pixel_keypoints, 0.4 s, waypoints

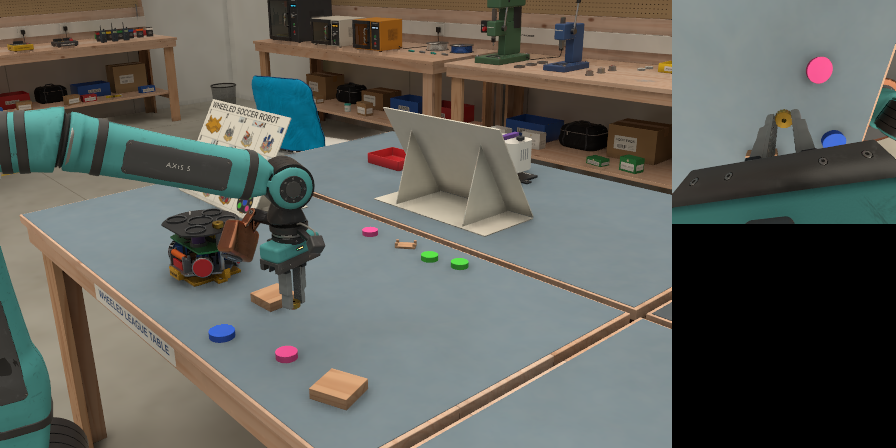R -78 139 1360, 4 94 33, -65 28 -71, 21. Base. Camera 670, -4 -94 -34

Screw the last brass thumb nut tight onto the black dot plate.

R406453576412535570409541580 B500500500
